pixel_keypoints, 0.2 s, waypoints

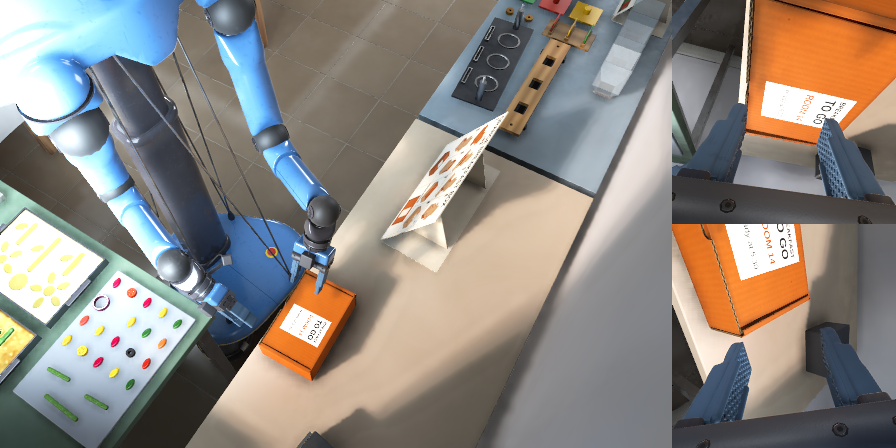R -223 235 1389, 68 63 37, 55 -11 -83, 60. L -75 150 1453, -21 81 55, 89 39 -24, 60. Base. Camera 1507, -2 -49 -87

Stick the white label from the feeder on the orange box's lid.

done
